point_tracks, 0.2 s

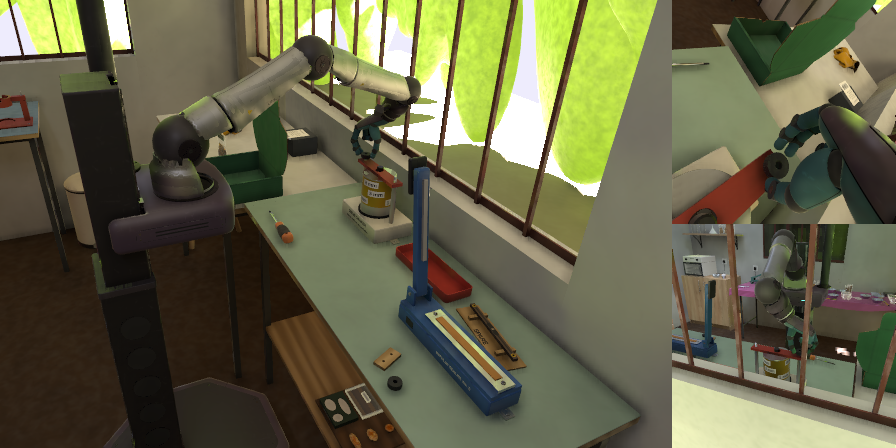R 91 -216 1588, -2 86 50, -81 -31 50, 32, tips 15 24 124, 24 70 125, 6 70 125, -10 40 66, -22 39 60. Base. Camera 803, 3 -87 -50
0: (367.1, 112.9, 1.528)
1: (372.3, 153.4, 1.575)
2: (357.9, 149.3, 1.601)
3: (0.015, 0.024, 0.124)
4: (0.024, 0.070, 0.125)
5: (0.006, 0.070, 0.125)
6: (-0.010, 0.040, 0.066)
7: (-0.022, 0.039, 0.060)
base: (0.000, 0.000, 0.000)

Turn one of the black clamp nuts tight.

0: (367.8, 113.4, 1.528)
1: (373.1, 153.6, 1.578)
2: (357.2, 150.5, 1.596)
4: (0.024, 0.069, 0.125)
7: (-0.021, 0.039, 0.059)
